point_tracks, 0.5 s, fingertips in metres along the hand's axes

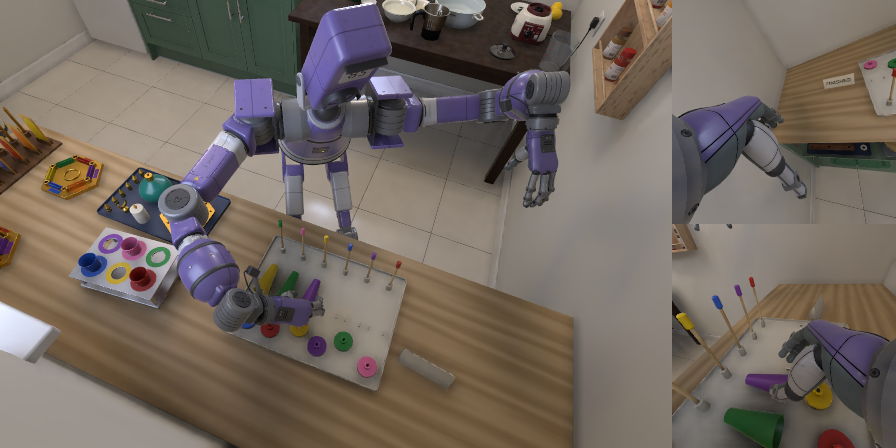R -78 192 917, 17 -3 99, 94 31 -15, 46, tips 15 17 124, 24 78 125, 6 78 125, -10 40 66. L 451 -99 875, -5 56 83, -15 -82 55, 96, tips 15 12 123, 21 -106 124, 4 -106 125, -13 -107 122. Base. Camera 944, 5 -56 -83
0: (291.4, 309.9, 0.799)
1: (292.9, 293.0, 0.922)
2: (316.7, 301.8, 0.912)
3 thumb: (0.015, 0.017, 0.124)
4 index: (0.024, 0.078, 0.125)
5 middle: (0.006, 0.078, 0.125)
6 ring: (-0.010, 0.040, 0.066)
10: (544.0, 147.2, 0.776)
11: (507.8, 165.8, 0.907)
12: (528.3, 201.6, 0.843)
13 thumb: (0.015, 0.012, 0.123)
14 index: (0.021, -0.106, 0.124)
15 middle: (0.004, -0.106, 0.125)
16 ring: (-0.013, -0.107, 0.122)
base: (0.000, 0.000, 0.000)

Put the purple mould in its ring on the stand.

0: (291.9, 316.6, 0.836)
1: (293.0, 299.3, 0.959)
2: (316.0, 307.9, 0.949)
3 thumb: (0.015, 0.016, 0.124)
5 middle: (0.006, 0.078, 0.126)
6 ring: (-0.010, 0.040, 0.065)
